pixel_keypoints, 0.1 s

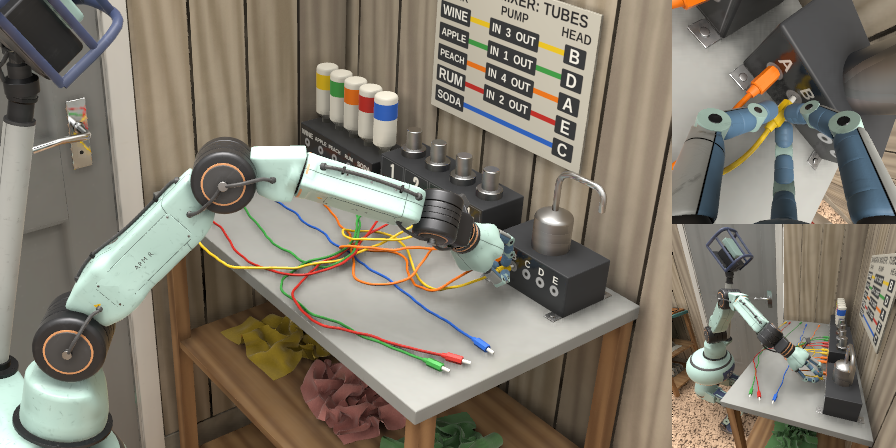R 299 76 1789, 54 35 77, 80 6 -59, 10, tips 0 -15 146, 8 4 144, -13 7 146. Base. Camera 975, 1 -88 -48

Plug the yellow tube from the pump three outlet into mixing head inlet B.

R630521508659560501669559503t500506497i498499499m507493496
